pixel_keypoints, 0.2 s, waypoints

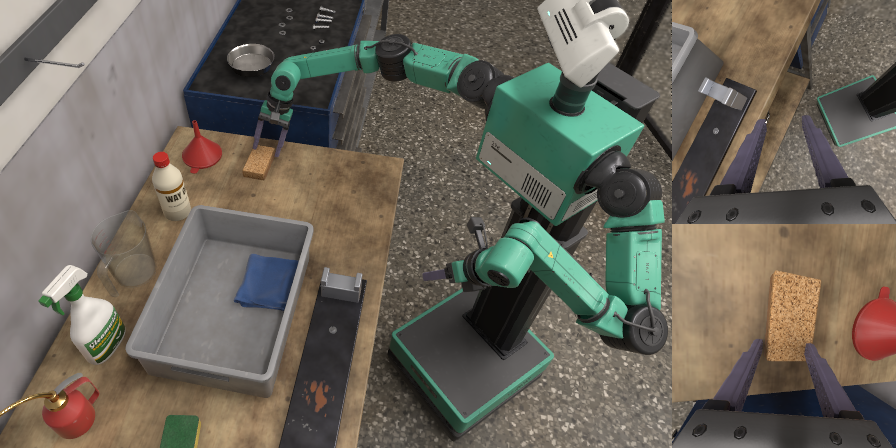R -199 -216 1571, -30 72 63, -94 -32 -8, 55. L 218 106 1152, -33 16 93, 93 -13 36, 46. Camera 1116, 2 -63 -77

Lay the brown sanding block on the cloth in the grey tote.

R440335502443393501420382502 L633566500614570500587577500
